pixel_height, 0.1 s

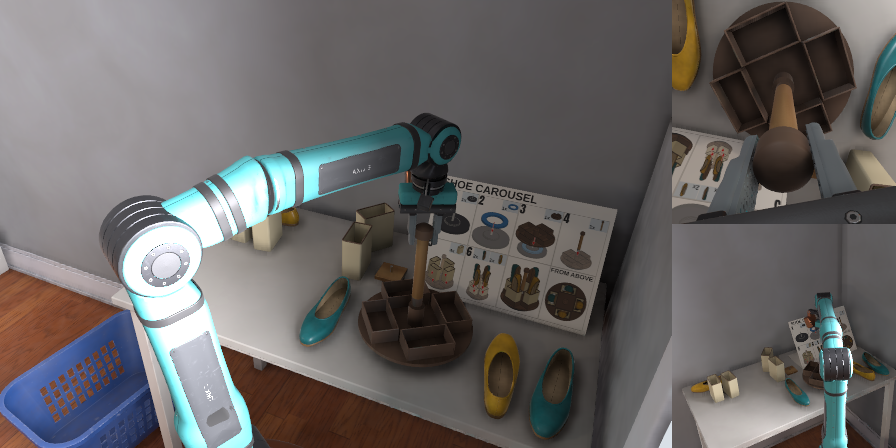R 183 653 981, 0 100 0, -100 0 -1, 37. Camera 925, 0 53 85, 100 0 0

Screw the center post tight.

R422238271500573500487
